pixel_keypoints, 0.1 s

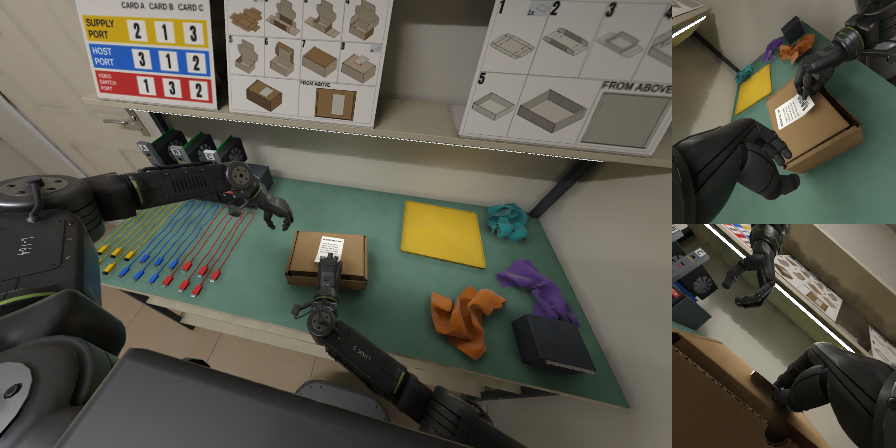R -26 115 684, 7 -18 98, 5 -98 -18, 0, tips 13 34 104, 17 43 106, 3 43 103, -11 40 102, -23 40 92. L -175 9 683, -14 65 75, -99 -2 -16, 19, tips 12 -23 104, 18 -55 105, 4 -55 105, -11 -56 102, -24 -58 92. Base. Head 13 50. Camera 696, 0 -64 -77

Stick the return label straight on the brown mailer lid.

R486575486490553487491544486t501515494i499492497m500497499r501496498l500501500 L440460500434503499451503501t500500500i500500500m500500500r500499500l500500500 B500500500 E500500
